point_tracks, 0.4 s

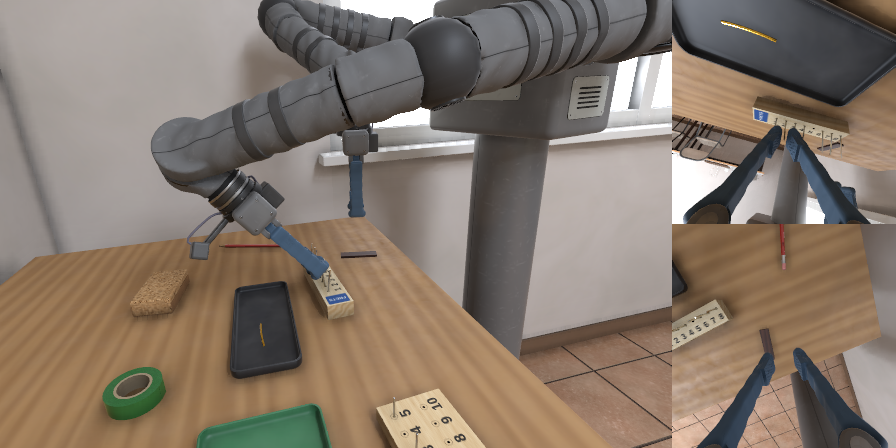R 43 -37 788, 5 92 38, -1 -38 92, 30. L -33 67 604, 65 64 41, -36 -21 91, 8. Camera 1128, -5 -94 -33
0: (353.8, 148.4, 0.742)
1: (356.0, 209.6, 0.765)
2: (354.6, 201.5, 0.811)
10: (259.5, 216.8, 0.556)
11: (311.6, 262.1, 0.617)
12: (317.0, 267.5, 0.592)

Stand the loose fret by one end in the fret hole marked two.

10: (257.8, 202.1, 0.548)
11: (310.6, 249.5, 0.610)
12: (316.3, 254.6, 0.584)
